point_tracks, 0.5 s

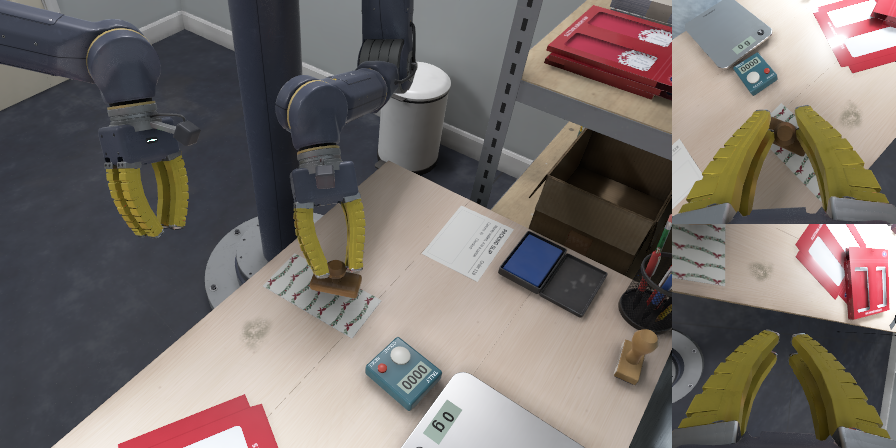R -253 8 796, 14 96 25, -58 29 -76, 15. L 2 68 810, 16 99 2, -97 16 -16, 27. Camera 1434, 0 -70 -71
0: (140.3, 145.8, 0.766)
1: (169.3, 224.9, 0.810)
2: (149.3, 232.1, 0.783)
10: (323.5, 188.2, 0.808)
11: (320.7, 271.9, 0.807)
12: (352.2, 266.3, 0.814)

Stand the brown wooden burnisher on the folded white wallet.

0: (140.2, 145.9, 0.766)
1: (168.9, 225.0, 0.809)
2: (149.5, 232.0, 0.783)
10: (308.9, 201.9, 0.843)
11: (314.2, 280.6, 0.844)
12: (327.4, 278.3, 0.847)
